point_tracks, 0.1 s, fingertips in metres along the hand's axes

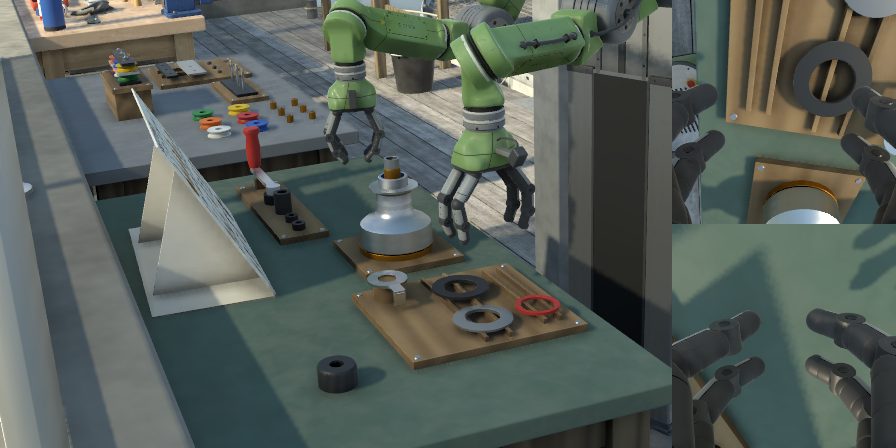R 39 -136 2145, 7 94 35, 100 -7 -1, 30, tips 18 -23 146, 18 23 146, -18 23 146, -18 -22 146. L 223 1 1635, 7 94 34, -89 22 -40, 87, tips 19 52 146, 18 -52 147, -18 -52 147, -18 51 147. Base. Camera 686, -7 -94 -34
0: (350.7, 92.3, 2.103)
1: (342.3, 153.7, 2.145)
2: (367.7, 151.7, 2.144)
3 thumb: (0.018, -0.023, 0.146)
4 index: (0.018, 0.023, 0.146)
5 middle: (-0.018, 0.023, 0.146)
6 ring: (-0.018, -0.022, 0.146)
10: (483.8, 145.5, 1.594)
11: (455.4, 231.5, 1.613)
12: (516.0, 215.7, 1.656)
13 thumb: (0.019, 0.052, 0.146)
14 index: (0.018, -0.052, 0.147)
15 middle: (-0.018, -0.052, 0.147)
16 ring: (-0.018, 0.051, 0.147)
base: (0.000, 0.000, 0.000)

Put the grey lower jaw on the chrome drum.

0: (351.1, 91.8, 2.105)
1: (342.6, 153.1, 2.146)
2: (368.1, 151.2, 2.146)
4 index: (0.018, 0.023, 0.147)
6 ring: (-0.018, -0.023, 0.146)
10: (484.0, 143.8, 1.596)
11: (455.7, 229.8, 1.615)
12: (516.2, 214.1, 1.658)
14 index: (0.018, -0.052, 0.146)
15 middle: (-0.018, -0.052, 0.146)
16 ring: (-0.018, 0.052, 0.147)
base: (0.011, 0.006, 0.000)
